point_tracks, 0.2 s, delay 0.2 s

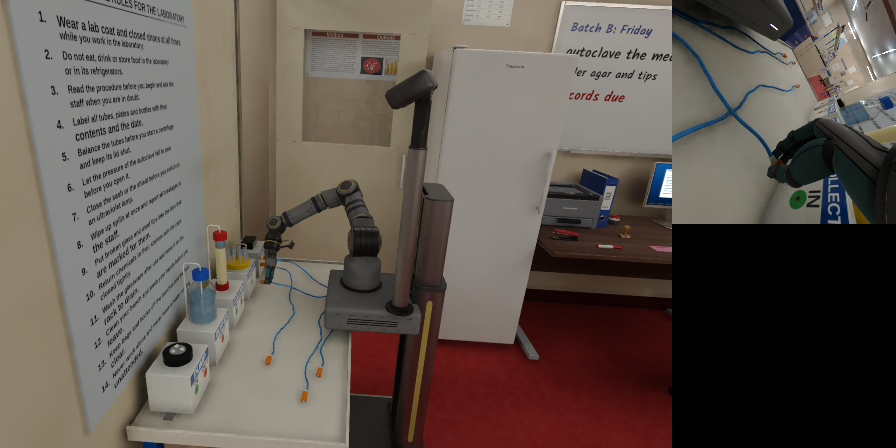R -259 214 1610, -25 93 26, 8 29 -95, 7, tips 13 29 105, 20 48 105, 6 50 106. Base. Camera 813, 5 -94 -34
0: (273.4, 250.5, 1.579)
1: (267.0, 277.9, 1.623)
2: (266.5, 280.9, 1.597)
3: (0.013, 0.029, 0.105)
4: (0.020, 0.048, 0.105)
5: (0.006, 0.050, 0.106)
base: (0.000, 0.000, 0.000)

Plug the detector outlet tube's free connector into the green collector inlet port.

0: (266.5, 250.0, 1.577)
1: (260.2, 277.8, 1.618)
2: (259.6, 280.0, 1.599)
3: (0.014, 0.046, 0.099)
4: (0.019, 0.041, 0.102)
5: (0.005, 0.041, 0.102)
